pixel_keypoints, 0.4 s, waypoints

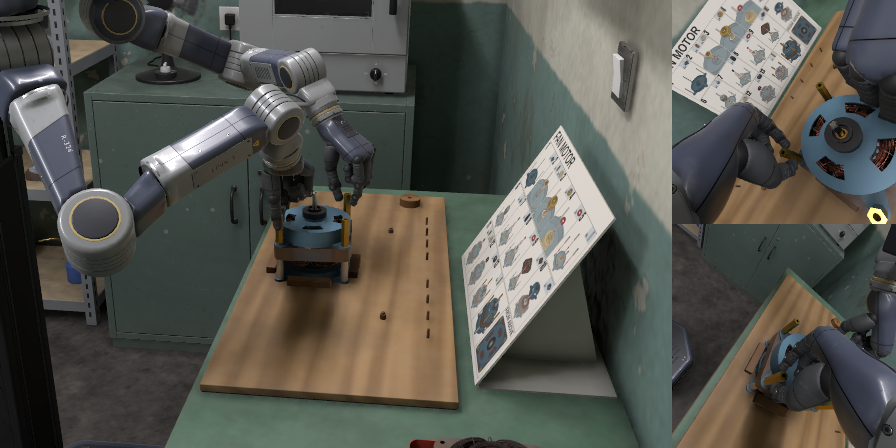R -94 -10 1334, -1 92 38, 11 -38 92, 7, tips 15 31 124, 16 63 126, 6 43 73, -10 40 64, -22 39 59. L 19 -49 1431, -1 92 39, -80 -24 55, 7, tips 15 -31 124, 16 -62 126, 7 -43 70, -10 -40 63, -21 -39 57. Base. Camera 643, 2 -92 -39

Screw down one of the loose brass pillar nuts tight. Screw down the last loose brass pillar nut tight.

R443387499445493503442486498t500513497i501486496m500501499r500501500l500500499 L512361500505457497516458504t500493499i501510498m500499504r500500502l501500503 B500500500
